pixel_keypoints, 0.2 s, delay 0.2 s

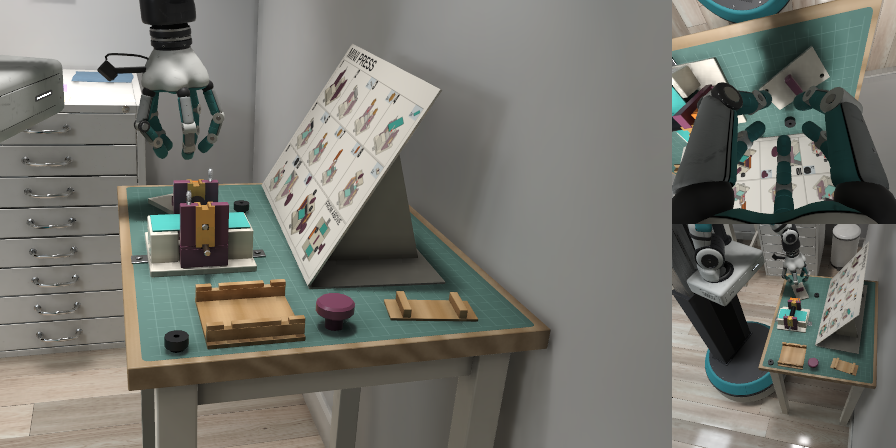R -239 -124 1115, 2 92 39, 74 -28 61, 49, tips 0 -35 147, 30 -10 147, 18 25 147, -18 25 147, -30 -10 147. Base. Camera 411, 7 -93 -35

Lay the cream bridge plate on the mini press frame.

R344282523327401518362391518t500503500i499500500m500500499r500499499l501501500
